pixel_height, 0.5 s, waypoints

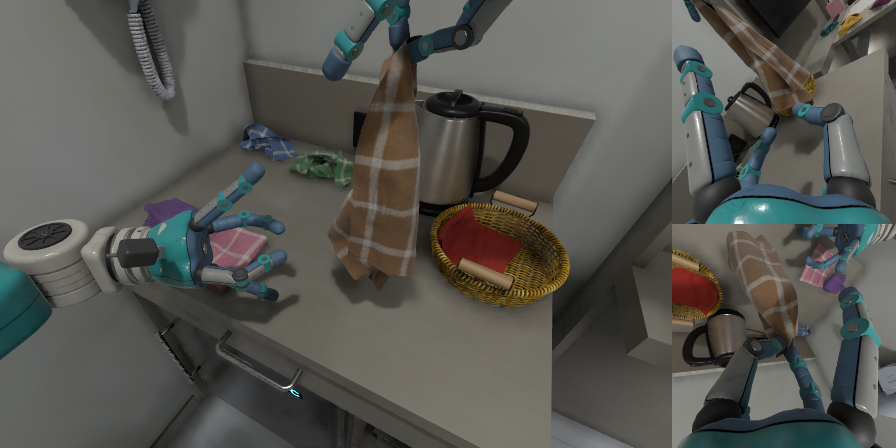R 57 57 277, -30 86 40, -58 -50 64, 0, tips 0 -6 123, 75 0 122, 0 8 123, -75 0 122. L -69 253 257, 98 3 18, 18 0 -98, 30, tips 0 22 123, 93 0 111, 0 -22 123, -96 0 109. Base. Head 13 41. Camera 531, 0 66 75, 100 0 0

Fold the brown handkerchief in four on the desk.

R409035477500483500500t500508495i500500500m500487492r499500500 L283243280500500497501t500500500i503500497m500499500r500500500 B500500500 E501500
